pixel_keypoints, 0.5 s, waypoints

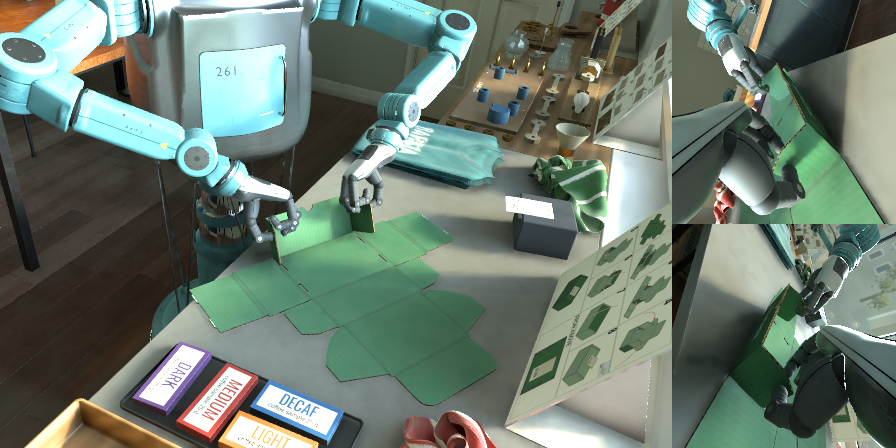R -104 30 1064, 20 94 29, 88 -30 37, 6, tips 18 32 106, 18 62 108, 6 43 74. L 55 -21 1167, 8 97 22, 75 -21 63, 9, tips 17 -29 106, 18 -62 108, 6 -44 74. Base. Camera 688, 8 -83 -55

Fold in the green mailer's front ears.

R427400478432495496443491494t500500500i501499500m500501499 L525367480528453495517457495t500500500i500500500m500500500 B500500500
